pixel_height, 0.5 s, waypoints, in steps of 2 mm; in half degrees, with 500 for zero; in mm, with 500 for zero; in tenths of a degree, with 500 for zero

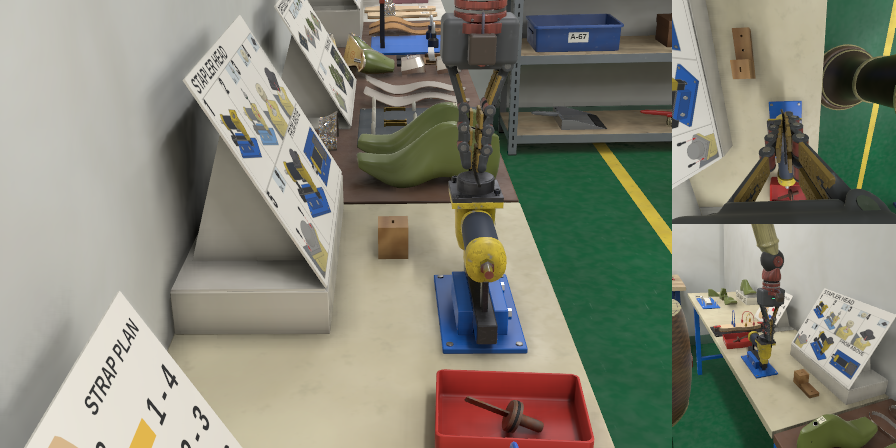R 167 370 1104, -2 100 0, 100 2 -4, 3. Base. Camera 1355, -1 39 92, 100 3 0

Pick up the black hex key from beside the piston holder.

R472151493499500501515 B500500500
